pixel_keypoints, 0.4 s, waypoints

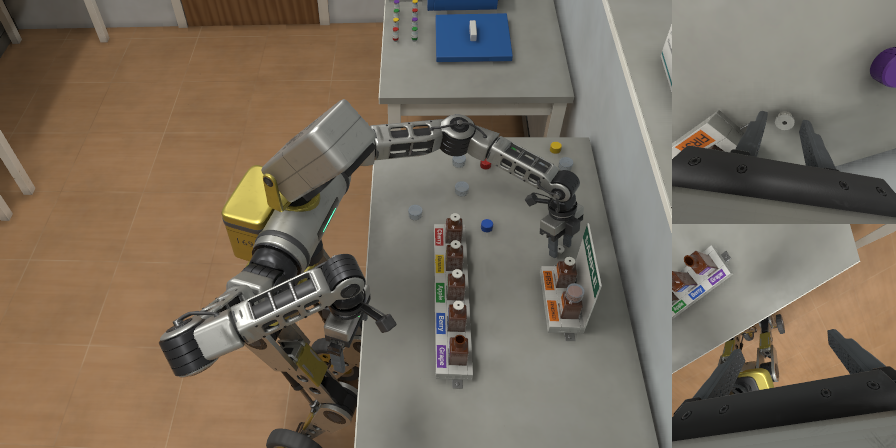R 29 222 1310, 8 64 76, -38 73 -57, 110. L 587 61 1789, 18 73 66, 79 -51 35, 44. Base. Camera 1469, -8 -64 -76

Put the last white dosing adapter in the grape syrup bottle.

R510620500 L723483501725530497718537505
